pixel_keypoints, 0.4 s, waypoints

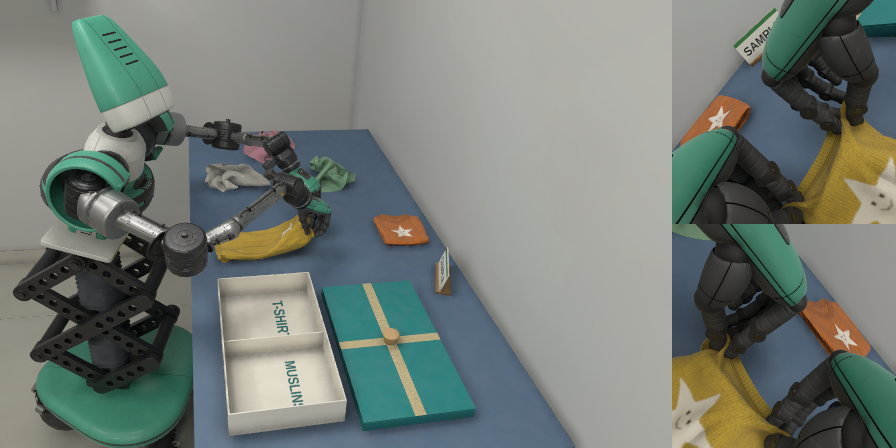R -73 16 1710, -9 82 56, 73 -33 59, 0, tips 16 37 124, 22 52 126, 6 52 127, -13 47 122, -28 49 110. L -92 -34 1790, -7 88 47, -95 -21 25, 0, tips 16 -39 124, 22 -51 126, 3 -49 126, -13 -47 121, -27 -49 109. Base. Camera 990, 7 -85 -52

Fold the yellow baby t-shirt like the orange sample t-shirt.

R470436485465491487468489484t505541477i496476488m499485491r500500500l500500500 L465410485460465486466467486t506461477i495526486m503512493r500499500l500500500 B500500500
